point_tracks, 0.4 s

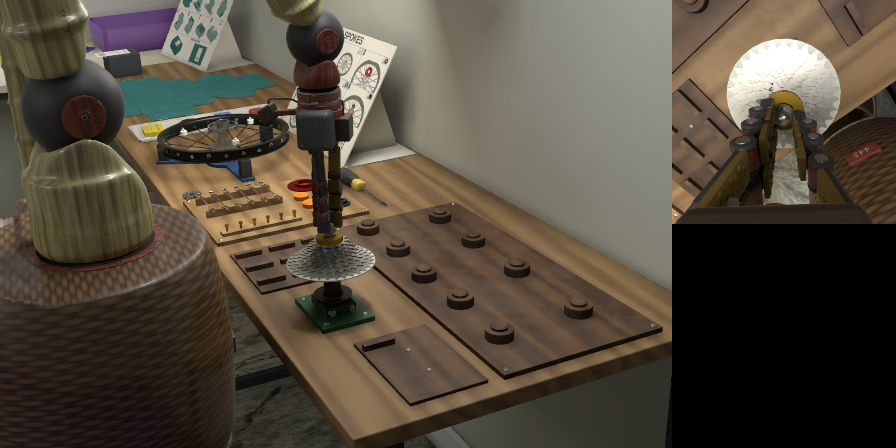R -16 -9 1400, 5 93 38, -22 38 -90, 14. Camera 1487, -6 -92 -38
0: (320.3, 142.2, 1.355)
1: (327.1, 212.9, 1.415)
2: (322.1, 221.2, 1.384)

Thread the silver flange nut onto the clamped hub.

0: (321.7, 141.6, 1.359)
1: (334.1, 214.4, 1.409)
2: (318.5, 218.0, 1.398)
